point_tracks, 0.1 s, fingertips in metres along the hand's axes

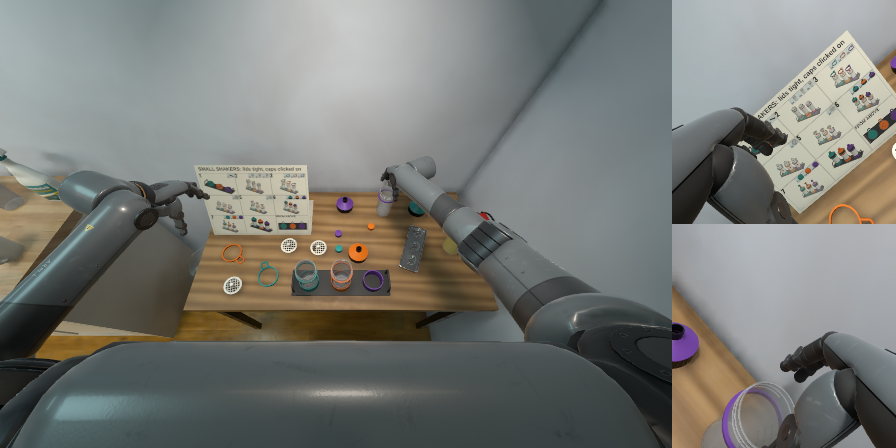R 219 -147 906, 0 53 85, -26 -82 51, 94, tips 17 -9 123, 29 102 125, 6 102 125, -13 40 67. L -390 -32 610, 0 54 84, -9 84 -54, 96, tips 17 13 122, 29 -106 123, 6 -107 125, -18 -107 121. Base. Head 0 58. Camera 1655, 0 -53 -85
0: (396.0, 164.3, 0.804)
1: (394.8, 197.4, 0.876)
2: (384.0, 176.6, 0.935)
3 thumb: (0.017, -0.009, 0.123)
4 index: (0.029, 0.102, 0.125)
5 middle: (0.006, 0.102, 0.125)
6 ring: (-0.013, 0.040, 0.067)
10: (163.6, 180.5, 0.509)
11: (182.0, 229.5, 0.579)
12: (200.7, 194.8, 0.641)
13 thumb: (0.017, 0.013, 0.122)
14 index: (0.029, -0.106, 0.123)
15 middle: (0.006, -0.107, 0.125)
16 ring: (-0.018, -0.107, 0.121)
base: (0.000, 0.000, 0.000)
head: (0.001, 1.014)

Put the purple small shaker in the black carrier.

0: (394.0, 168.5, 0.822)
1: (393.1, 200.6, 0.895)
2: (382.6, 179.9, 0.954)
4 index: (0.028, 0.102, 0.125)
10: (163.5, 180.6, 0.509)
11: (182.0, 229.5, 0.579)
12: (200.6, 194.9, 0.642)
